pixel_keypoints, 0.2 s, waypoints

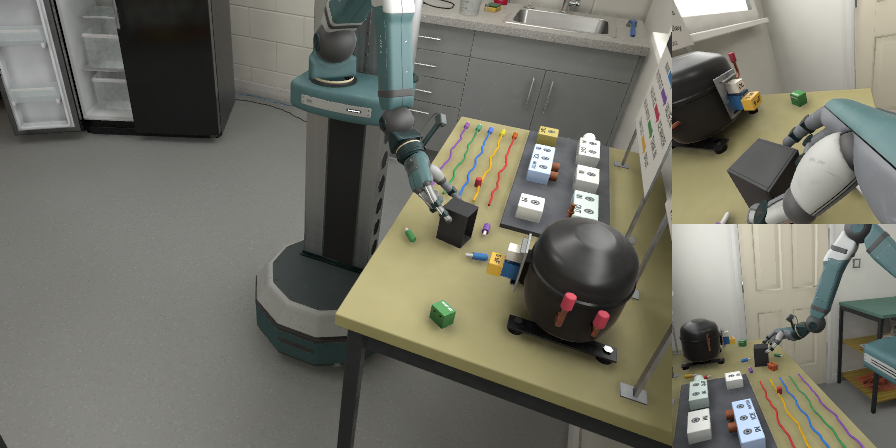R 244 -36 1083, 70 71 8, -42 50 -76, 49, tips 15 3 124, 15 91 125, 6 44 75. Base. Camera 643, 5 -82 -57

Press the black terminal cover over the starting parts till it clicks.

R575413500618463498610484503t500500500i500501500m500499500 B500500500
